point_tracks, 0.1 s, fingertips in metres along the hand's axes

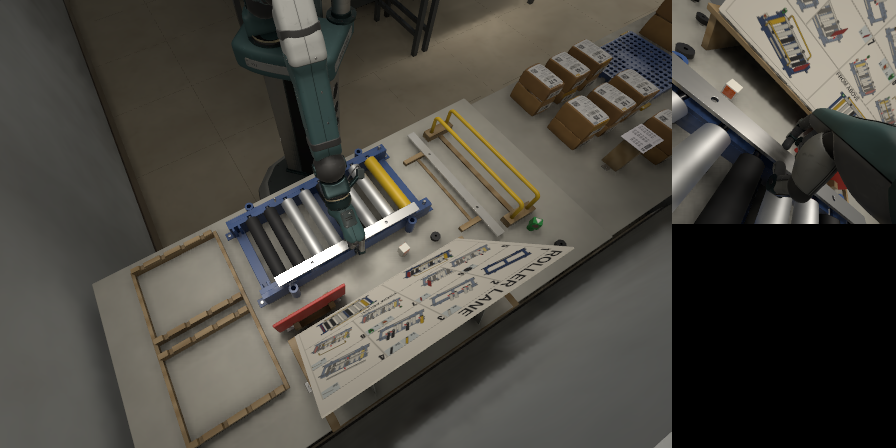R 40 51 895, -4 47 88, 44 80 -41, 10, tips 17 28 107, 18 65 109, 5 40 64. Base. Camera 902, -3 -44 -90
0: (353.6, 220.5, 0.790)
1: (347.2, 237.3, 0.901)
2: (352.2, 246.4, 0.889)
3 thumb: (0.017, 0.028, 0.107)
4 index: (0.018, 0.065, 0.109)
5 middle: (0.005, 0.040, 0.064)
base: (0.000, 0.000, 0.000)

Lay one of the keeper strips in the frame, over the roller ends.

0: (353.6, 221.0, 0.792)
1: (348.0, 239.3, 0.902)
2: (351.4, 245.4, 0.894)
3 thumb: (0.017, 0.033, 0.104)
4 index: (0.019, 0.056, 0.105)
5 middle: (0.005, 0.041, 0.065)
